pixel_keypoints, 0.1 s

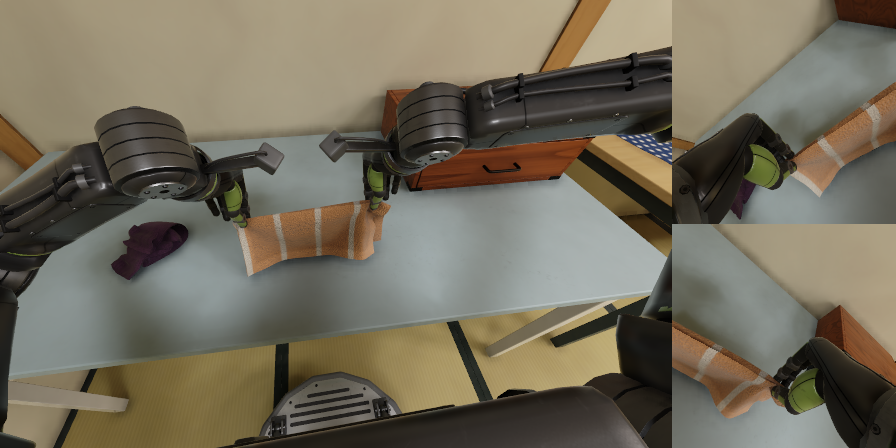R 71 -51 466, 0 66 75, -14 -75 65, 1, tips 16 30 124, 21 47 125, 5 46 125, -12 47 122, -28 48 109. L -171 -17 437, 0 65 76, 15 75 -64, 0, tips 16 -31 124, 21 -47 125, 3 -45 124, -13 -47 122, -28 -49 109. Base. Head -8 49. Camera 465, 0 -66 -76

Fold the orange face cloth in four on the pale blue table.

R536370583530453572529446562t504540480i496479489m500489494r500500500l500501500 L389393589409479571411468569t504461480i497522488m503509495r500499500l500500500 B500500500
